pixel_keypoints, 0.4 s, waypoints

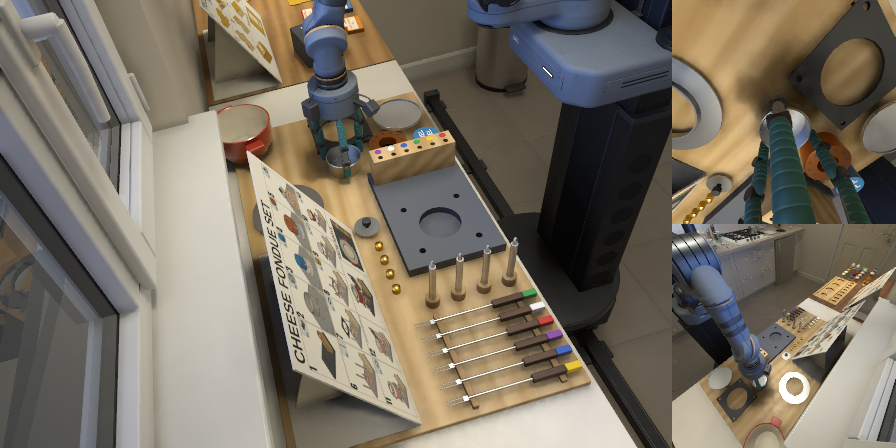R 17 -149 1258, 13 67 73, -16 -71 69, 78. Base. Camera 1662, -13 -67 -73

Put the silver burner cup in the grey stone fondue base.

R499328493509412496503375491
